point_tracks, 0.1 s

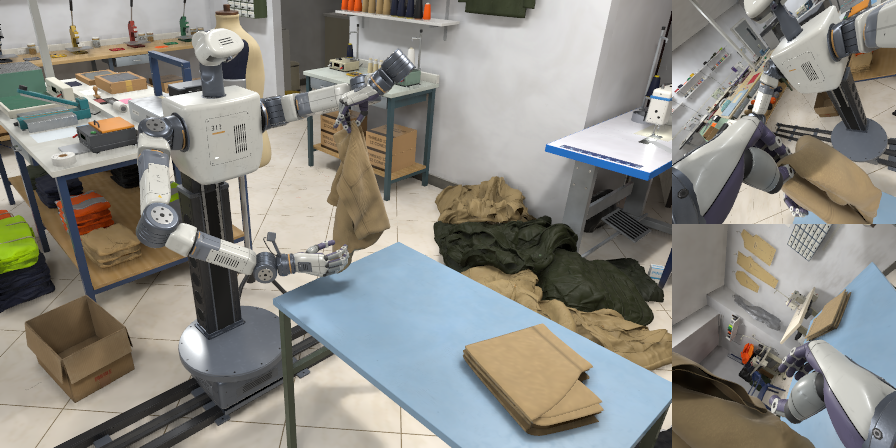R 5 66 1594, 71 -41 57, 70 32 -64, 37, tips 15 21 124, 21 73 125, 4 74 125, -13 76 121, -27 78 109. L 40 -284 1574, -14 88 46, 99 14 3, 0, tips 16 -33 123, 21 -47 125, 3 -44 124, -12 -47 122, -28 -88 110. Base. Camera 1725, 0 -89 -46
0: (306.6, 263.8, 1.526)
1: (329.9, 242.0, 1.613)
2: (343.4, 248.7, 1.576)
3: (0.015, 0.021, 0.124)
4: (0.021, 0.073, 0.125)
5: (0.004, 0.074, 0.125)
6: (-0.013, 0.076, 0.121)
7: (-0.027, 0.078, 0.109)
10: (355.0, 85.2, 1.519)
11: (351.9, 126.5, 1.575)
12: (345.1, 125.5, 1.574)
13: (0.016, -0.033, 0.123)
14: (0.021, -0.047, 0.125)
15: (0.003, -0.044, 0.124)
16: (-0.012, -0.047, 0.122)
17: (-0.028, -0.088, 0.110)
base: (0.000, 0.000, 0.000)

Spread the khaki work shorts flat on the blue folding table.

0: (306.5, 258.0, 1.558)
1: (333.3, 237.3, 1.636)
2: (345.5, 245.1, 1.591)
3: (0.015, 0.018, 0.124)
4: (0.021, 0.075, 0.125)
5: (0.004, 0.075, 0.125)
10: (354.9, 85.0, 1.519)
11: (351.9, 126.2, 1.575)
12: (345.1, 125.2, 1.574)
13: (0.020, -0.063, 0.109)
14: (0.018, -0.029, 0.115)
15: (0.005, -0.038, 0.120)
16: (-0.012, -0.048, 0.122)
17: (-0.027, -0.088, 0.110)
